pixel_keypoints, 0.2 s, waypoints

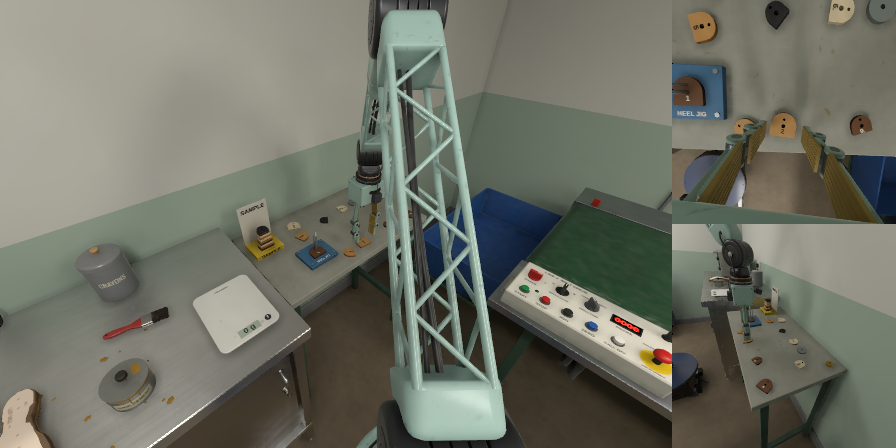R 113 33 1157, 0 80 60, 81 -35 47, 70. Camera 779, 0 -80 -60

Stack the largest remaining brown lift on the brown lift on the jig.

R528479507518522507534509507
